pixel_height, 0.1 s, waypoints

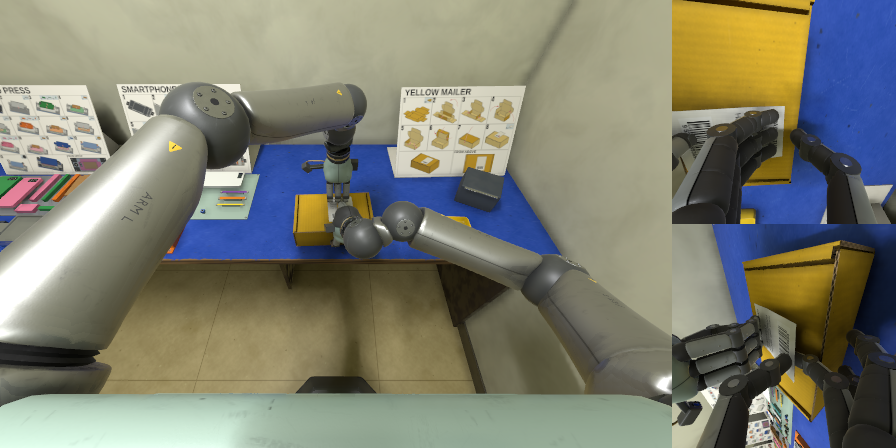R 9 540 442, -18 64 75, 6 77 -64, 0, tips 0 0 140, 23 76 144, 0 12 148, -23 72 145. L 3 544 544, -1 99 10, -4 -10 99, 13, tips 0 16 145, 23 -15 146, 0 -15 147, -23 -15 146. Base. Head 0 52. Camera 641, 0 79 61, 100 0 0

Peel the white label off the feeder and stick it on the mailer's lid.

R338216102500501500500t500503498i500500500m500493498r500500500 L336194089500500500501i500500500m500500500r500500501 B501500500 E501500
